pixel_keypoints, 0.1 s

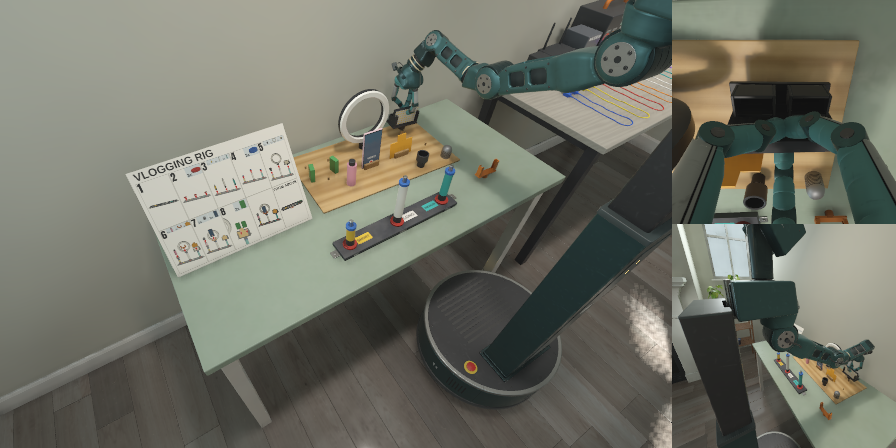R 256 -430 1335, 1 65 76, 100 2 -3, 6, tips 0 -5 148, 6 3 149, -19 11 152. Base. Camera 846, 0 -65 -76

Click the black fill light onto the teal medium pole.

R576275480561321484579322483t500529475i463479456m547473453 B500500500
